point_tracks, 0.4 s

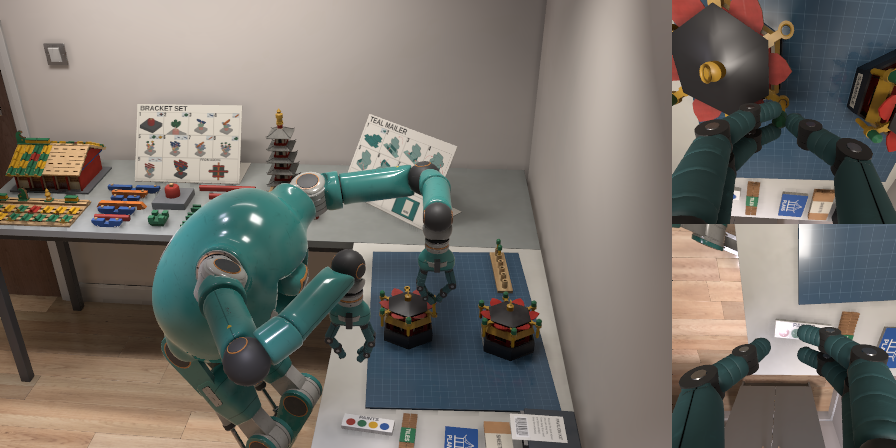R 35 293 1670, 4 87 49, 100 0 -7, 24, tips 0 -21 145, 12 20 146, -12 20 147. L 255 186 1881, 4 87 50, 100 0 -8, 2, tips 0 9 145, 12 -10 146, -12 -10 146. Base. Camera 2008, -3 -87 -50
0: (348.9, 308.8, 1.611)
1: (340.7, 351.4, 1.672)
2: (360.0, 351.7, 1.668)
3: (0.000, -0.021, 0.145)
4: (0.012, 0.020, 0.146)
5: (-0.012, 0.020, 0.147)
10: (435.6, 256.2, 1.821)
11: (438.8, 295.7, 1.880)
12: (429.9, 295.6, 1.882)
13: (0.000, 0.009, 0.145)
14: (0.012, -0.010, 0.146)
15: (-0.012, -0.010, 0.146)
base: (0.000, 0.000, 0.000)

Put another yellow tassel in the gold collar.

0: (348.9, 308.8, 1.611)
1: (340.8, 351.4, 1.672)
2: (360.0, 351.7, 1.668)
4: (0.012, 0.019, 0.146)
10: (435.7, 267.1, 1.837)
11: (438.3, 306.0, 1.896)
12: (430.5, 305.9, 1.898)
13: (0.000, 0.003, 0.143)
14: (0.012, -0.005, 0.145)
15: (-0.012, -0.005, 0.145)
